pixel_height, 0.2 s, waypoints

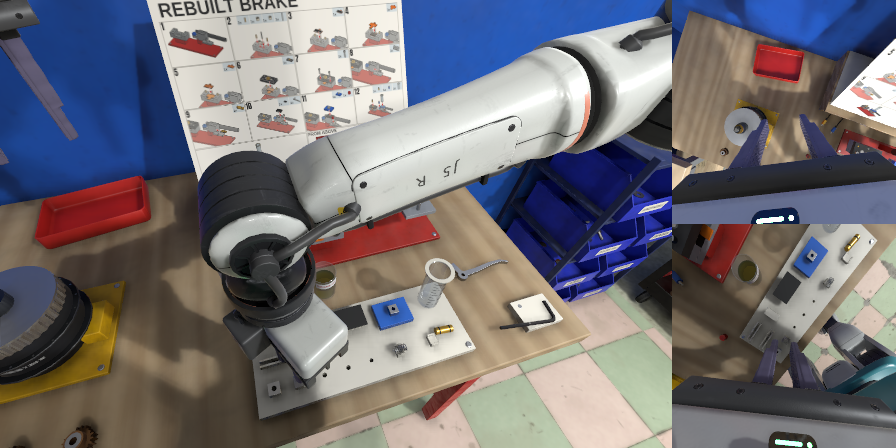R -50 398 134, 0 100 0, 69 0 -73, 22. L -341 196 307, -18 97 18, 71 0 70, 58. Base. Head 0 48. Camera 482, 0 74 67, 100 0 0

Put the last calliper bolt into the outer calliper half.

R295367073499494500500 L029137286 B500500500 E500500
